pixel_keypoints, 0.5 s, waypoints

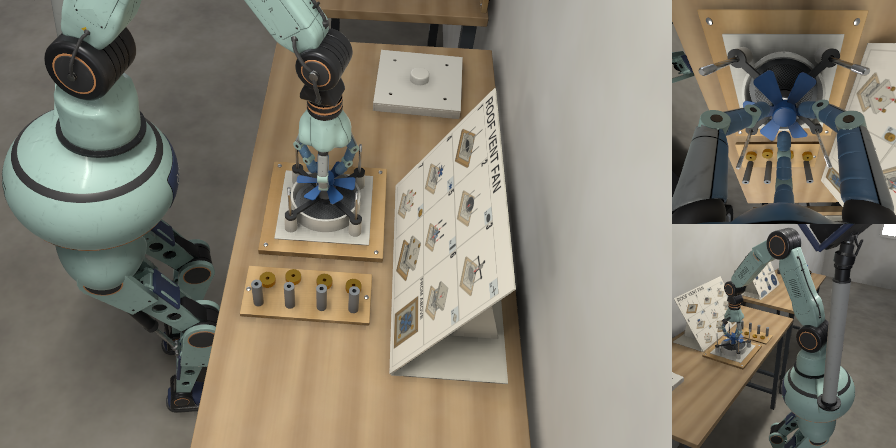R -19 -94 1333, 0 65 76, 83 43 -36, 39, tips 0 -27 146, 24 14 147, -24 14 147. Base. Camera 1071, 1 -64 -77

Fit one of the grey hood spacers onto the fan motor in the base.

R473376452473445456498467443t500500500i500500500m500500499 B500500500
